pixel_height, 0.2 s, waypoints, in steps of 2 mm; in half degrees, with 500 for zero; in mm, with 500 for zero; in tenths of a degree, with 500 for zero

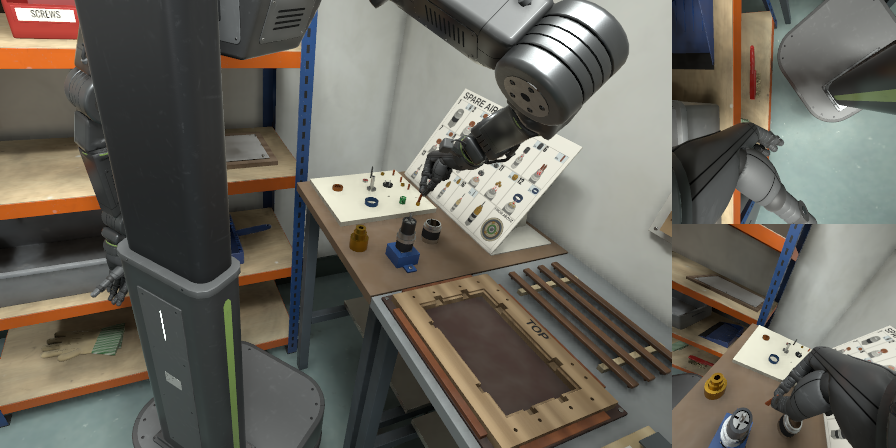R 222 407 775, -26 96 -2, -20 -3 98, 0, tips 12 33 104, 14 43 105, 5 38 54, -9 35 48, -18 35 44. L -480 750 744, -36 58 -73, -12 -81 -58, 81, tips 13 10 103, 18 -89 104, 3 -90 105, -11 -90 102, -24 -88 86. Base. Camera 1375, 5 55 83, 100 -9 0

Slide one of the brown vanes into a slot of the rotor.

R421202473499502503500t501506498i501494497m500500500r500500500l500500500 L106297312t500500500i500500500m500500500l500500500 B500500500
